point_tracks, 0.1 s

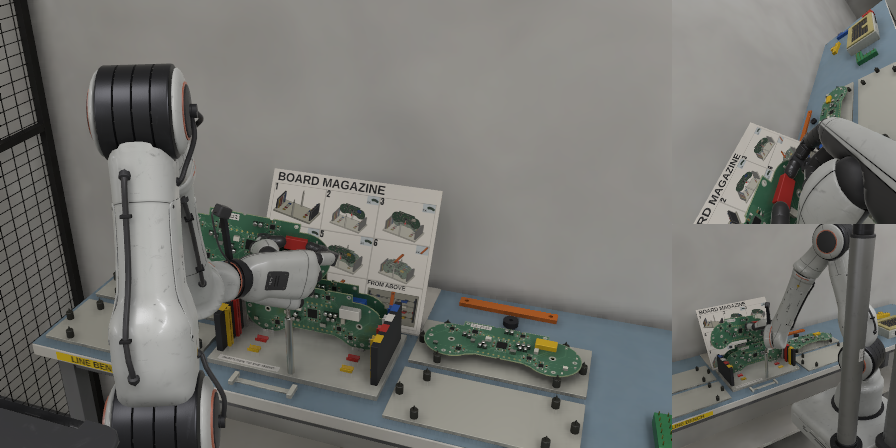R -73 35 1422, 5 -27 96, 98 22 2, 20, tips 22 38 154, 24 94 156, 9 64 89, -14 61 80, -31 59 72. Base. Camera 920, -1 -89 -45
0: (289.1, 263.2, 1.306)
1: (285.2, 239.8, 1.421)
2: (306.4, 244.5, 1.422)
3: (0.022, 0.038, 0.154)
4: (0.024, 0.094, 0.156)
5: (0.009, 0.064, 0.089)
6: (-0.014, 0.061, 0.080)
7: (-0.031, 0.059, 0.072)
base: (0.000, 0.000, 0.000)

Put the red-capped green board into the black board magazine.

0: (302.3, 275.1, 1.301)
1: (311.4, 250.7, 1.415)
2: (324.4, 253.4, 1.412)
3: (0.025, 0.052, 0.150)
4: (0.026, 0.081, 0.151)
6: (-0.015, 0.061, 0.080)
7: (-0.030, 0.059, 0.073)
